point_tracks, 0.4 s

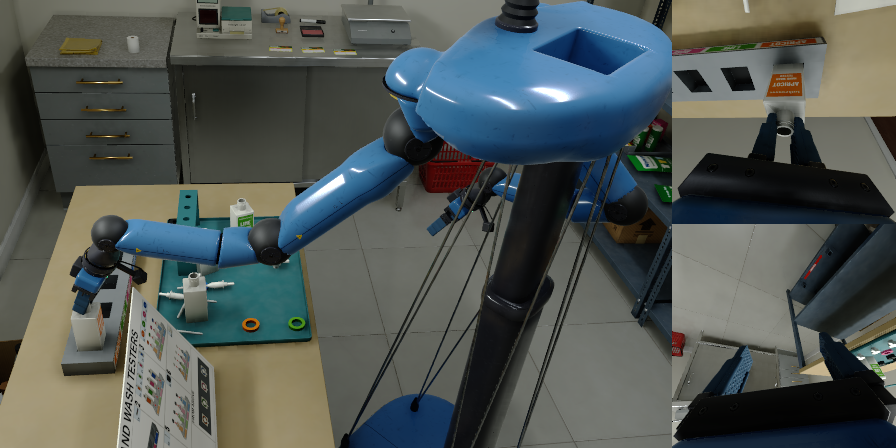R 301 -4 1818, -44 47 76, -67 40 -63, 94. L -553 173 1416, -46 69 56, -13 57 -81, 23. Base. Camera 1160, 7 -81 -58
0: (467.9, 200.5, 1.727)
1: (453.4, 213.7, 1.854)
2: (430.6, 229.8, 1.782)
10: (96.7, 266.2, 1.349)
11: (78.0, 308.5, 1.399)
12: (86.8, 295.4, 1.434)
base: (0.000, 0.000, 0.000)

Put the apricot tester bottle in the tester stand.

0: (467.9, 200.5, 1.727)
1: (453.5, 213.8, 1.854)
2: (430.6, 229.8, 1.782)
10: (97.1, 269.8, 1.355)
11: (80.8, 308.4, 1.413)
12: (85.1, 302.0, 1.430)
